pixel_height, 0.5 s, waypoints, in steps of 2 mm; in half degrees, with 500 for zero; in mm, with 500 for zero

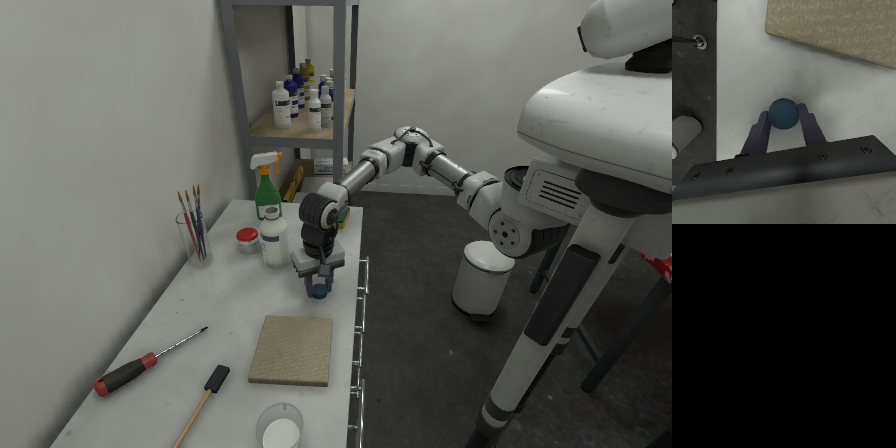R -37 582 584, -2 100 1, -92 -1 -40, 38. Camera 1463, 0 56 83, 100 -1 0

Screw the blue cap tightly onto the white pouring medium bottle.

R312256485500485499490
